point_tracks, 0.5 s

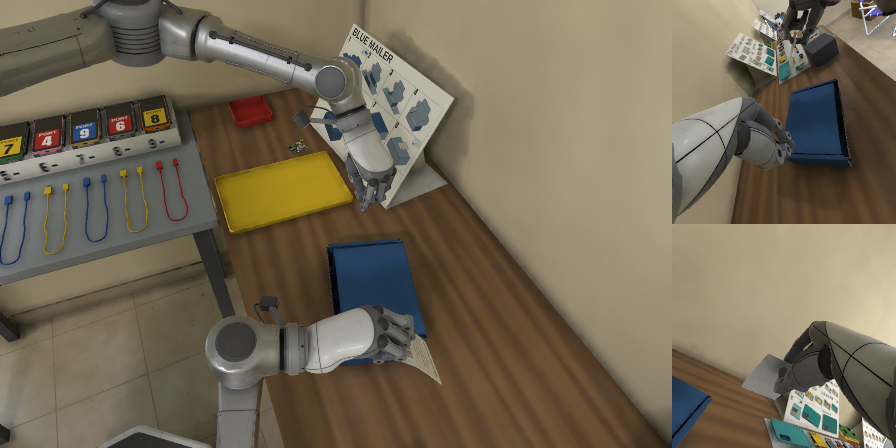R 96 173 649, 74 39 54, 66 -55 -51, 0, tips 19 48 120, 19 60 123, 7 48 68, -11 47 60. L 56 -42 876, 0 67 74, -59 -60 55, 0, tips 19 -51 131, 25 -58 136, 5 -41 128, -11 -47 60. Base. Camera 795, -1 -68 -74
0: (340.4, 320.4, 0.584)
1: (396.8, 346.5, 0.654)
2: (407.0, 340.6, 0.644)
3: (0.019, 0.048, 0.120)
4: (0.019, 0.060, 0.123)
5: (0.007, 0.048, 0.068)
6: (-0.011, 0.047, 0.060)
10: (367.3, 152.6, 0.787)
11: (360.9, 198.5, 0.881)
12: (367.3, 204.4, 0.870)
13: (0.019, -0.051, 0.131)
14: (0.025, -0.058, 0.136)
15: (0.005, -0.041, 0.128)
16: (-0.011, -0.047, 0.060)
base: (0.000, 0.000, 0.000)

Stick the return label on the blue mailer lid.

0: (330.9, 245.9, 0.665)
1: (381.8, 276.1, 0.736)
2: (390.8, 269.9, 0.726)
3: (0.019, 0.065, 0.111)
4: (0.024, 0.037, 0.107)
6: (-0.011, 0.046, 0.061)
10: (367.1, 152.4, 0.787)
11: (360.7, 198.3, 0.881)
12: (367.1, 204.2, 0.870)
13: (0.022, -0.079, 0.115)
14: (0.021, -0.036, 0.126)
15: (0.005, -0.039, 0.127)
16: (-0.011, -0.046, 0.061)
